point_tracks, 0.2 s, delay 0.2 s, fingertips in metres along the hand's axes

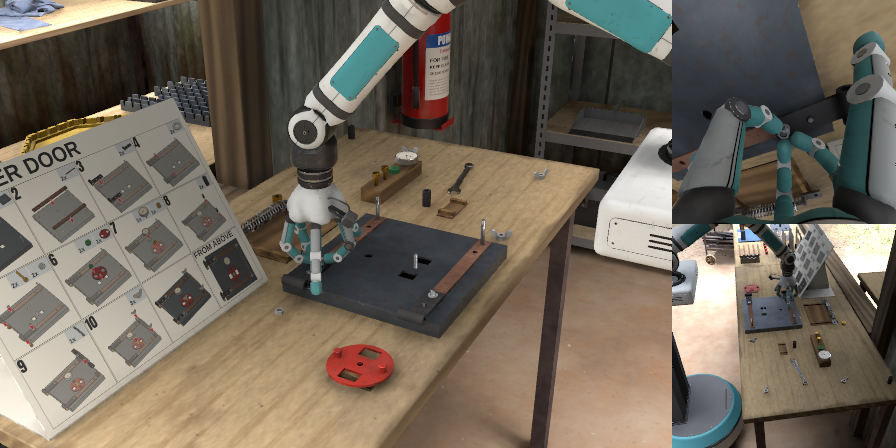R -30 64 1366, 3 90 44, -94 -12 31, 17, tips 0 -17 133, 104 -34 137, 10 13 133, -10 14 133, -107 -35 134. Base. Camera 704, -3 -90 -44
0: (315.2, 197.3, 1.313)
1: (328.0, 260.7, 1.361)
2: (308.3, 257.9, 1.372)
3 thumb: (0.000, -0.017, 0.133)
4 index: (0.104, -0.034, 0.137)
5 middle: (0.010, 0.013, 0.133)
6 ring: (-0.010, 0.014, 0.133)
7 little: (-0.107, -0.035, 0.134)
base: (0.000, 0.000, 0.000)

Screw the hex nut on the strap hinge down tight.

0: (314.9, 197.1, 1.313)
1: (327.0, 256.3, 1.374)
2: (308.7, 261.7, 1.359)
3 thumb: (0.000, -0.016, 0.132)
4 index: (0.112, -0.036, 0.130)
5 middle: (0.010, 0.013, 0.132)
6 ring: (-0.010, 0.013, 0.132)
7 little: (-0.112, -0.036, 0.129)
